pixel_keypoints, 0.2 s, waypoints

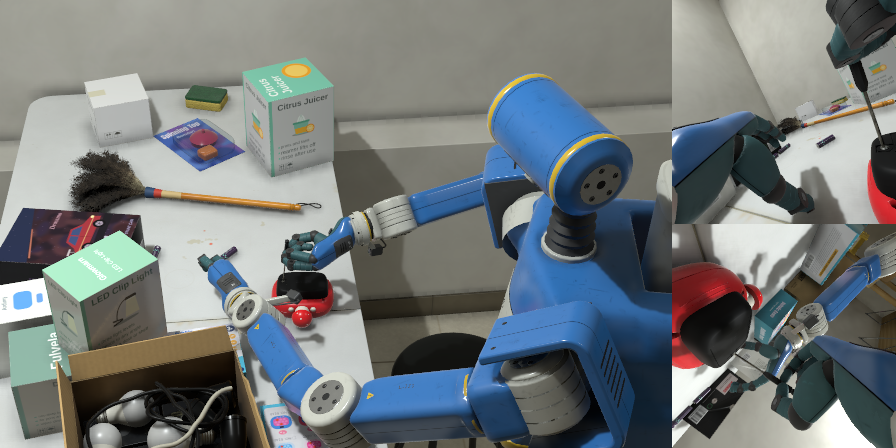R -101 48 1971, -94 -7 35, -32 59 -74, 0, tips 17 37 106, 19 54 108, 6 45 63. L -213 118 2017, -14 22 97, 60 80 -9, 85, tips 15 3 124, 21 -97 125, 4 -97 125. Base. Camera 1363, 0 -80 -60

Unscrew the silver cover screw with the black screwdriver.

R508527516445532503445544500t503514492i503486490m500500500 L391575500405620500374559500t500500500i500500500m500500500 B500500500
